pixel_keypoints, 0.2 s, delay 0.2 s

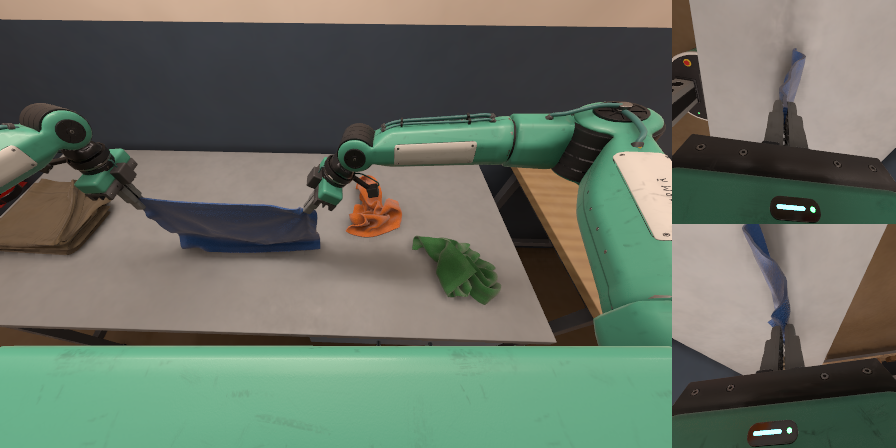R -67 -42 627, -53 50 69, 0 81 -59, 4. L -481 -51 618, 7 58 81, 1 -81 58, 3. Base. Head 0 54. Camera 1537, 0 -58 -81

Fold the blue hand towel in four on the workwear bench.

R497455501472490504472505497 L264440500306488496303496503 B500500500
